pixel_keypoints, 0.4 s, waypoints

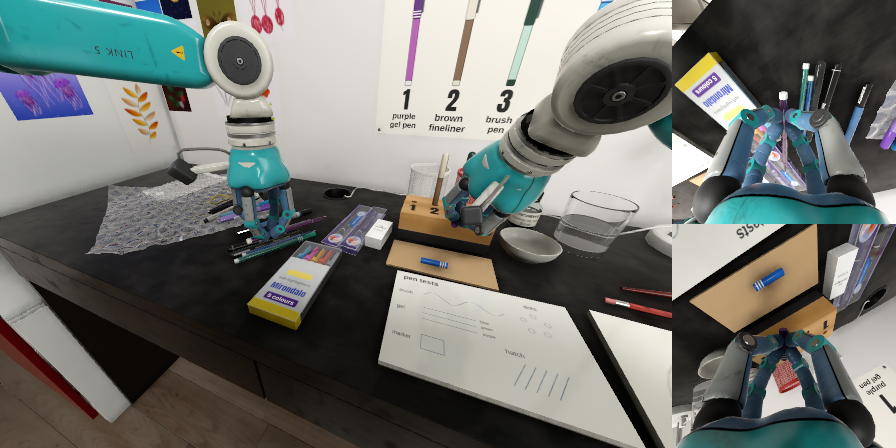R 188 -13 358, -4 45 89, 1 -89 45, 8, tips 0 -10 121, 10 0 124, 0 11 123, -10 0 122. L -106 9 373, 0 88 47, -99 -8 15, 8, tips 0 11 123, 11 0 122, 0 -10 122, -11 0 122. Camera 253, 0 -87 -50

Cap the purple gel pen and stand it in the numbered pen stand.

R680413441616476501607459473t500528476i459500455m500460457r538500460 L415350443423481446435484442t500495498i494500497m501507497r506500497
